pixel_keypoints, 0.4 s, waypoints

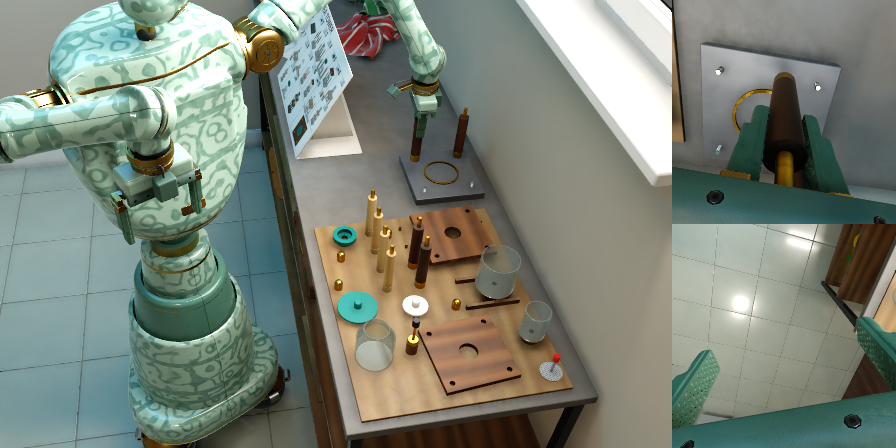R -278 -6 1169, -3 72 70, 79 -41 45, 110. L 217 -248 1892, -2 72 69, -12 -69 71, 25. Base. Camera 1314, 3 -71 -70

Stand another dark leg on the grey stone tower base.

R317408500291517500363469500 L586289521579341517585352523 B500500500
